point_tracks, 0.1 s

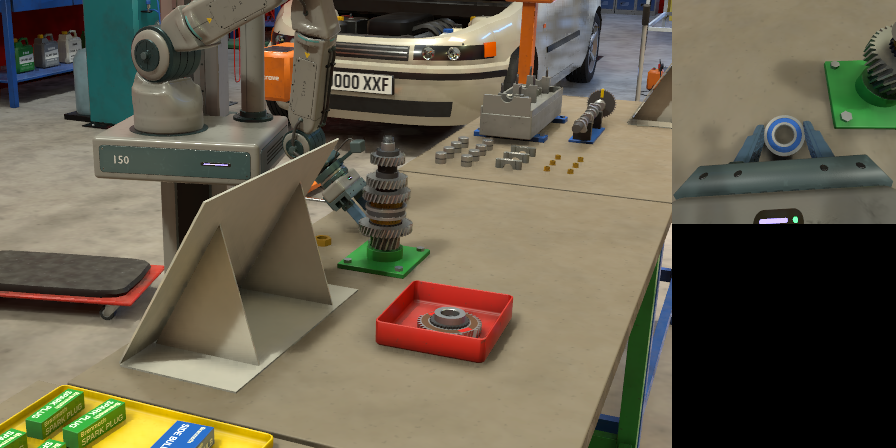R 81 2 1977, 65 76 1, -32 29 -90, 54. Base. Camera 1420, 1 -95 -30
0: (336.2, 179.4, 1.976)
1: (379.8, 218.9, 2.011)
2: (369.6, 229.4, 1.944)
base: (0.000, 0.000, 0.000)

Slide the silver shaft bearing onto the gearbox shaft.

0: (336.4, 175.2, 1.973)
1: (379.1, 215.8, 2.002)
2: (370.8, 224.2, 1.947)
